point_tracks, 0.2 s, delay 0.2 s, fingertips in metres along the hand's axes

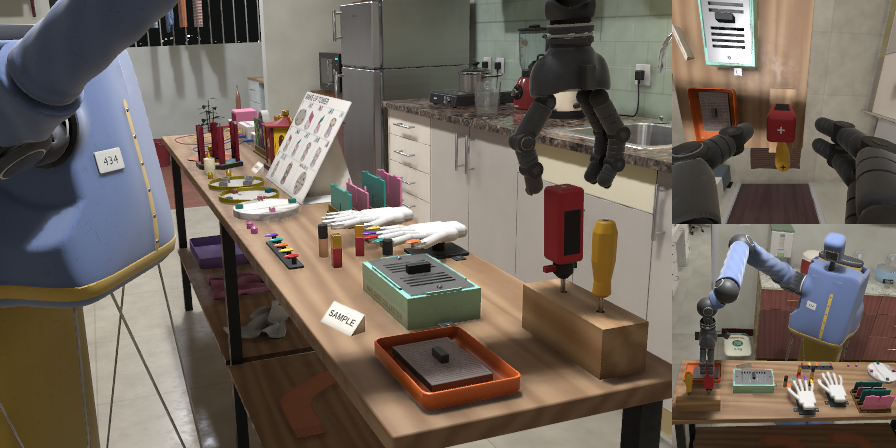R 323 -68 1037, 6 96 27, 96 -14 26, 79, tips 0 -52 177, 15 50 178, -15 50 178. Base. Camera 1300, -4 -97 -25
0: (568.1, 87.4, 1.004)
1: (534.8, 178.5, 1.024)
2: (597.1, 170.0, 1.050)
3 thumb: (0.000, -0.052, 0.177)
4 index: (0.015, 0.050, 0.178)
5 middle: (-0.015, 0.050, 0.178)
base: (0.000, 0.000, 0.000)

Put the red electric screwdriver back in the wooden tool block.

0: (535.4, 59.9, 1.004)
1: (521.8, 155.8, 1.018)
2: (583.9, 135.6, 1.040)
